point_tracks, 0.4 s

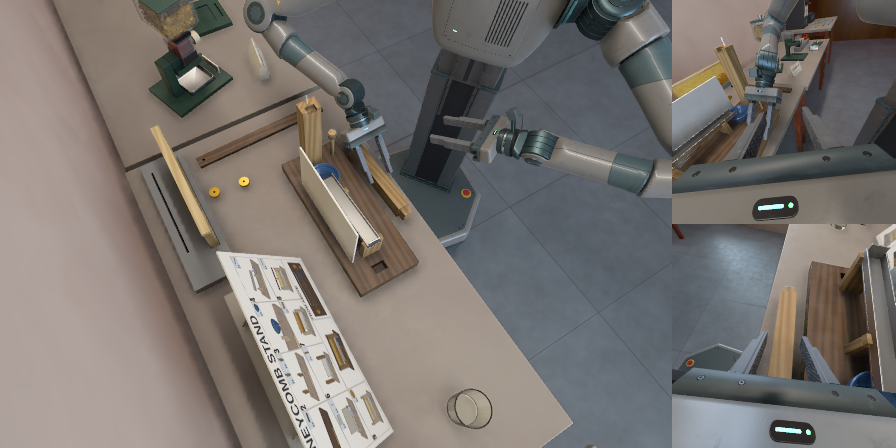R 135 -156 1308, 37 84 40, -84 48 -23, 61. L 292 -260 1162, -76 -30 57, 56 -74 36, 67. Base. Camera 1178, 1 -42 -91
0: (365.0, 137.4, 1.261)
1: (388.9, 167.0, 1.318)
2: (367.5, 178.9, 1.299)
10: (482.5, 136.5, 1.093)
11: (447.9, 118.5, 1.178)
12: (433.1, 139.4, 1.146)
base: (0.000, 0.000, 0.000)

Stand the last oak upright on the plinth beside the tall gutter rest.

0: (368.8, 149.3, 1.282)
1: (392.0, 177.9, 1.339)
2: (371.1, 189.7, 1.320)
